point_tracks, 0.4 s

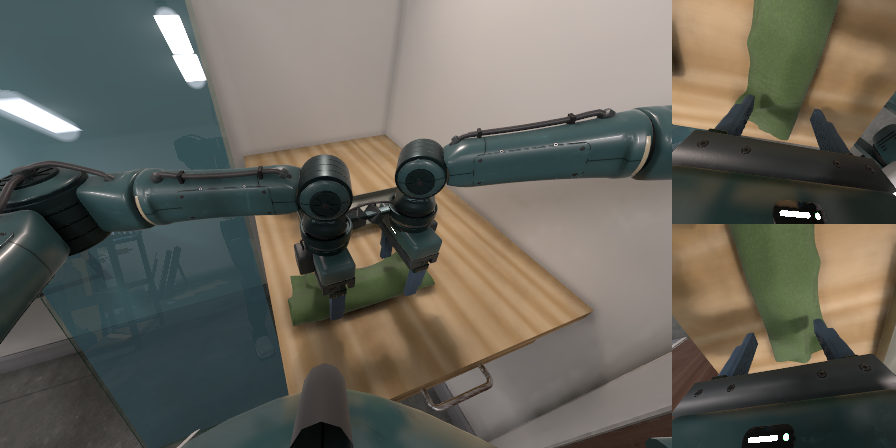R 113 83 481, 1 74 67, -33 -63 70, 79. L -14 113 448, 0 75 66, 32 63 -71, 79. Base. Head -2 42. Camera 1250, 0 -74 -67
0: (408.0, 218.9, 0.401)
1: (411.0, 290.2, 0.446)
2: (383.8, 249.5, 0.516)
10: (325.6, 239.5, 0.369)
11: (336.5, 314.6, 0.413)
12: (318.8, 267.4, 0.483)
base: (0.000, 0.000, 0.000)
head: (-0.037, 0.731)

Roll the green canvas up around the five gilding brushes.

0: (407.6, 220.2, 0.402)
1: (410.6, 291.1, 0.448)
2: (383.7, 250.3, 0.518)
10: (325.5, 240.7, 0.370)
11: (336.5, 315.4, 0.414)
12: (318.8, 268.2, 0.485)
